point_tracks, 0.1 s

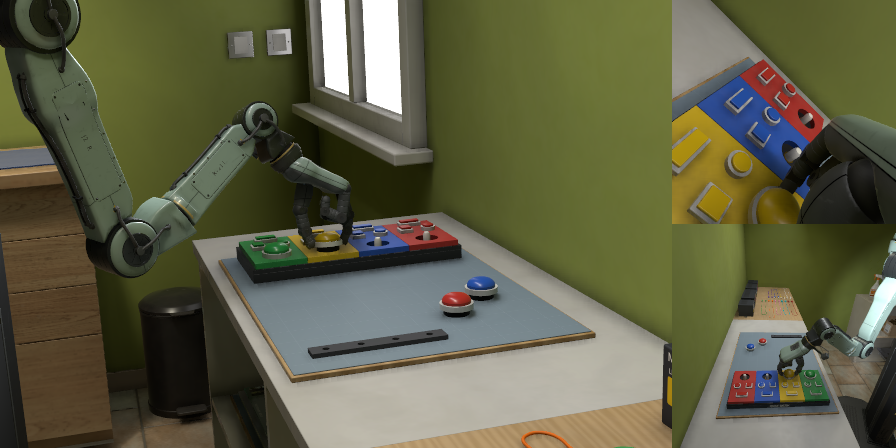R -16 26 2010, 8 99 11, 97 -11 24, 29, tips 19 23 149, 20 87 150, 8 54 76, -13 51 67. Base. Camera 572, -5 -97 -24
0: (321.5, 174.1, 1.997)
1: (314.5, 238.1, 2.004)
2: (339.1, 235.2, 2.016)
3: (0.019, 0.023, 0.149)
4: (0.020, 0.087, 0.150)
5: (0.008, 0.054, 0.076)
6: (-0.013, 0.051, 0.067)
base: (0.000, 0.000, 0.000)

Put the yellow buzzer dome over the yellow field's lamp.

0: (323.9, 176.3, 1.981)
1: (318.8, 239.1, 2.004)
2: (335.8, 237.1, 2.012)
3: (0.022, 0.049, 0.143)
4: (0.024, 0.062, 0.144)
6: (-0.013, 0.051, 0.068)
